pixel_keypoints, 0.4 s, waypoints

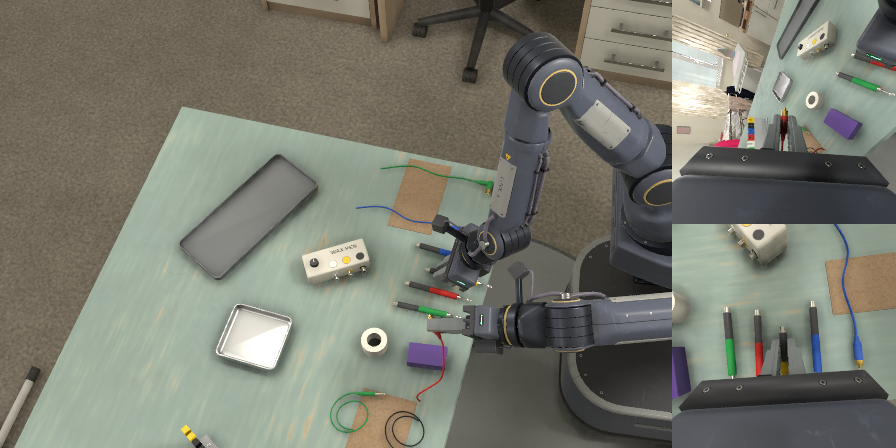R 201 90 1679, -37 31 88, 33 -84 44, 10. L 167 169 1461, -82 7 56, 56 25 79, 10. Camera 2313, -11 -49 -86

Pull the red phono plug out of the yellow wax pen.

R635543501601586498607554503 L666650500603652497596649503
